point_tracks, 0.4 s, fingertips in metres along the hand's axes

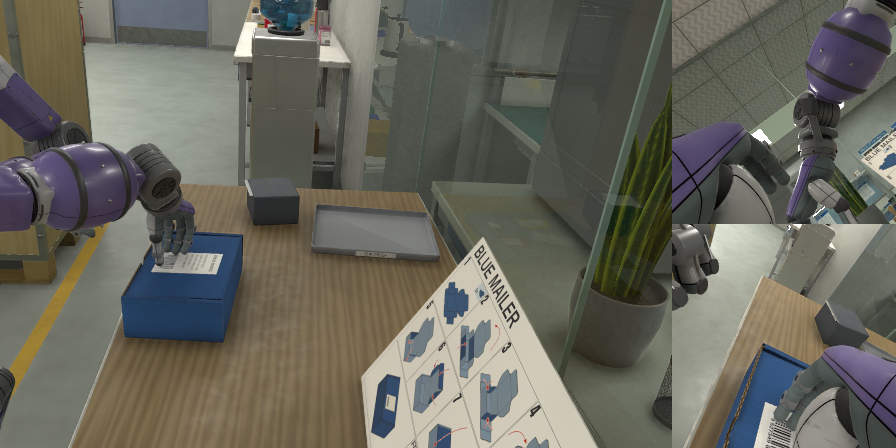R -307 50 1102, -15 89 43, 15 -41 90, 30, tips 15 24 124, 21 69 125, 4 70 126, -12 70 121. L -426 -14 1071, 90 40 18, -43 75 50, 59, tips 14 -10 124, 21 -84 125, 4 -84 125, -12 -85 121. Base. Camera 636, 8 -90 -42
0: (166.6, 190.2, 1.050)
1: (158.4, 257.4, 1.080)
2: (169.8, 244.8, 1.125)
3 thumb: (0.015, 0.024, 0.124)
4 index: (0.021, 0.069, 0.125)
5 middle: (0.004, 0.070, 0.126)
6 ring: (-0.012, 0.070, 0.121)
10: (23.7, 186.8, 1.050)
11: (86.5, 231.6, 1.091)
12: (97.1, 197.2, 1.051)
13 thumb: (0.014, -0.010, 0.124)
14 index: (0.021, -0.084, 0.125)
15 middle: (0.004, -0.084, 0.125)
16 ring: (-0.012, -0.085, 0.121)
base: (0.000, 0.000, 0.000)

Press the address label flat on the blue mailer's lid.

0: (166.2, 192.6, 1.053)
1: (157.7, 259.6, 1.082)
2: (169.1, 246.8, 1.127)
5 middle: (0.004, 0.069, 0.126)
10: (24.1, 186.9, 1.050)
11: (86.9, 231.6, 1.091)
12: (97.4, 197.3, 1.052)
13 thumb: (0.015, -0.010, 0.124)
